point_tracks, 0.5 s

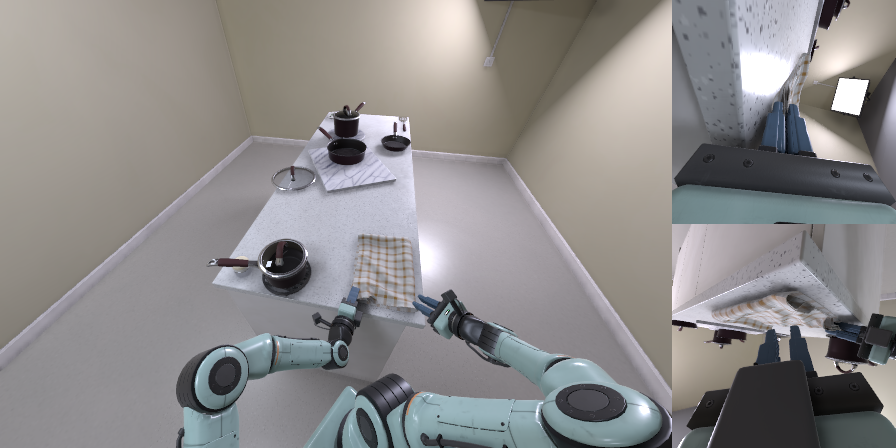R 260 243 690, -41 -7 91, -71 65 -28, 18. L 65 236 773, 32 -49 81, 8 -84 -54, 7. Camera 1623, 0 -72 -69
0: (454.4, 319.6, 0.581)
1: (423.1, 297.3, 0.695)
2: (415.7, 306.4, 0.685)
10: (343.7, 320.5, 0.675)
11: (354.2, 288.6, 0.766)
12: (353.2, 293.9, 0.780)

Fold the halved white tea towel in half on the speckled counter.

0: (454.2, 319.3, 0.581)
1: (422.9, 297.1, 0.695)
2: (415.5, 306.2, 0.685)
10: (343.4, 320.9, 0.677)
11: (353.7, 289.8, 0.769)
12: (353.0, 293.7, 0.780)
